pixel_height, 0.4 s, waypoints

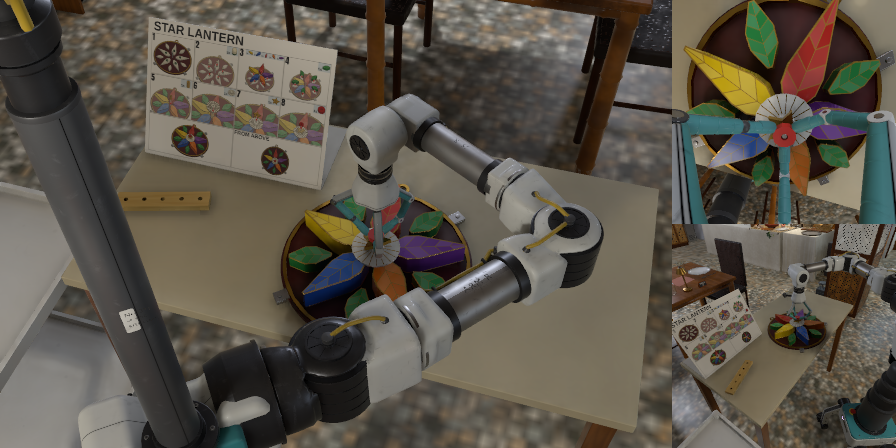R 27 1238 944, 0 100 0, 89 0 -45, 24, tips 0 -18 167, 16 9 167, -16 10 167. Base. Camera 1304, -3 78 63, 100 4 0

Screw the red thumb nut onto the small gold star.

R375243065500629499485t500503499i494497497m506496496 B500500500
